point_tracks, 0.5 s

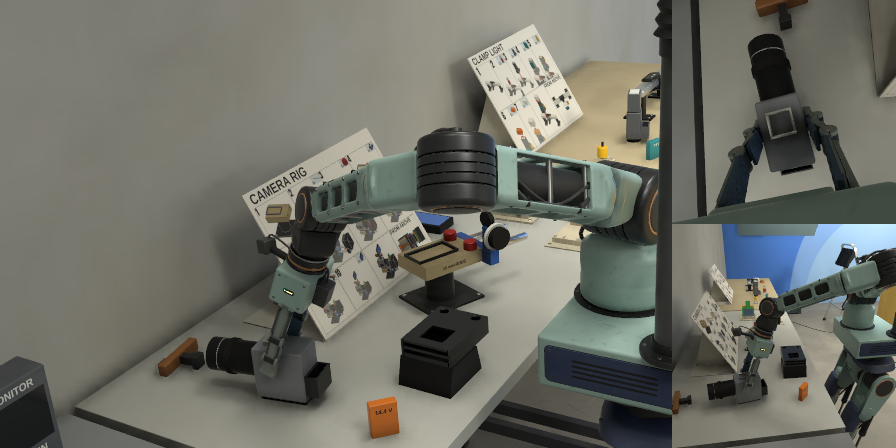R -91 210 1618, -25 83 50, 39 -38 84, 57. Base. Camera 870, -10 -92 -38
0: (296.1, 293.9, 1.559)
1: (268.3, 364.5, 1.586)
2: (289.3, 341.0, 1.651)
base: (0.000, 0.000, 0.000)

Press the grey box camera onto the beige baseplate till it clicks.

0: (295.7, 286.0, 1.555)
1: (269.5, 355.3, 1.587)
2: (287.1, 335.5, 1.642)
